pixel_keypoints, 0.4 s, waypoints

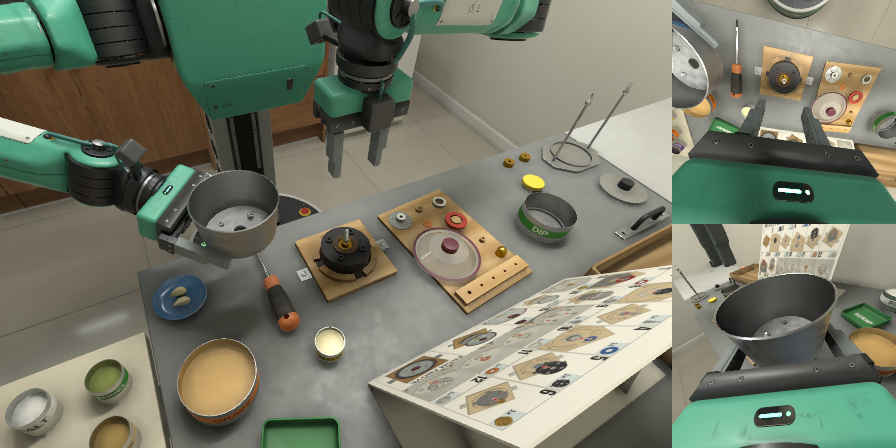R -139 8 536, 92 37 8, -23 71 -66, 105. L 27 -87 519, -6 67 74, 88 -31 35, 54. Base. Camera 550, 6 -67 -74

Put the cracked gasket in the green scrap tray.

R324459500418465496385554503 L516433732528502692491523700 B500500500
